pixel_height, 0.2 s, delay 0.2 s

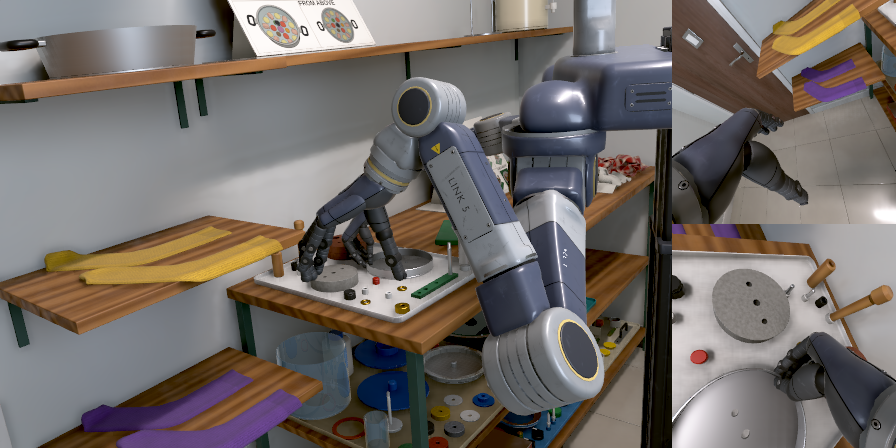R 29 544 1537, 28 96 -4, -95 29 13, 0, tips 15 40 124, 22 52 126, 4 52 125, -13 48 122, -28 49 109. L 0 284 773, 0 100 0, 93 0 -36, 96, tips 15 12 123, 21 -106 124, 4 -106 125, -13 -107 122, -28 -104 102. Base. Camera 567, -3 27 96, 100 9 0

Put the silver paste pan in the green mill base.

R365259028t504528486i497483492m500493496r500500500l500500500 L355269283 B500500500
